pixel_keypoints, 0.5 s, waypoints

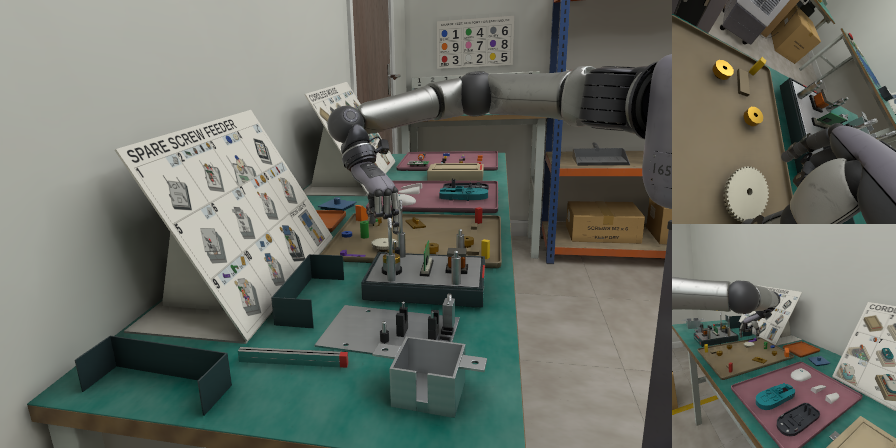R 89 -2 1026, 6 95 30, 50 23 -84, 43, tips 12 2 104, 12 77 106, 5 36 62, -8 34 55. Base. Camera 369, -6 -95 -30

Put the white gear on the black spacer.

R545431511539518508556530513t500500500i500500500m500500499r500500500 B500500500
